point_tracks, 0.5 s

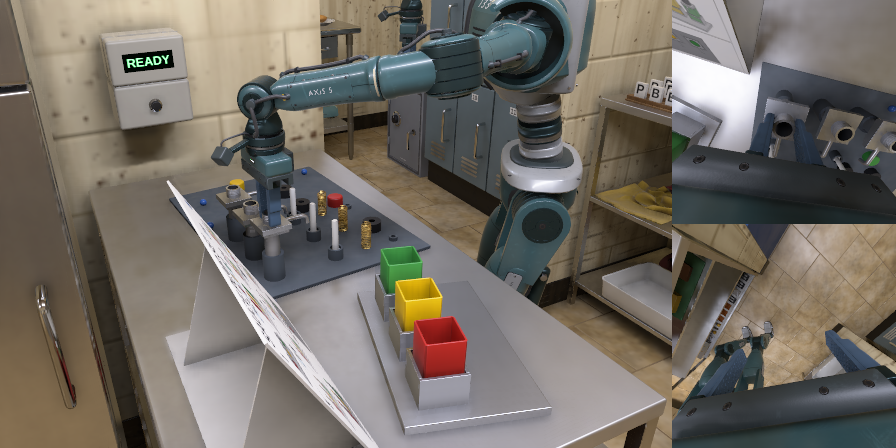R 216 -470 1788, 2 89 45, 24 -44 87, 110. L -116 -16 1065, 2 89 45, -50 -38 77, 28. Base. Camera 1475, -2 -89 -45
0: (409.6, 20.6, 1.734)
1: (405.3, 68.0, 1.732)
2: (411.2, 58.6, 1.844)
10: (264.0, 149.2, 1.011)
11: (263.3, 209.0, 1.084)
12: (274.7, 219.2, 1.047)
base: (0.000, 0.000, 0.000)

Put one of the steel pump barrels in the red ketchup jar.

0: (409.8, 20.6, 1.735)
1: (405.5, 68.0, 1.732)
2: (411.4, 58.6, 1.845)
10: (278.7, 121.2, 0.948)
11: (278.0, 187.3, 1.019)
12: (288.1, 196.2, 0.986)
